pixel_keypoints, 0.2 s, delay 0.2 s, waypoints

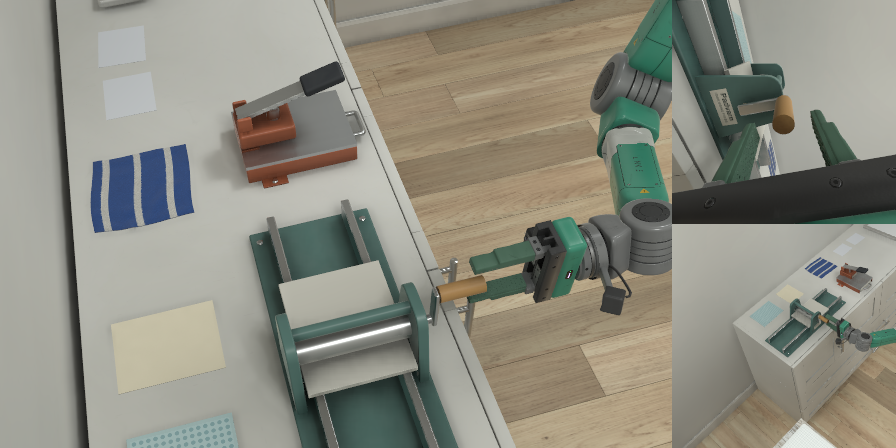R 172 66 997, -97 23 -12, -3 -58 -81, 56. Camera 1741, -5 -63 -77

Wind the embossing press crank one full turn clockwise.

R786527509688587520704532498
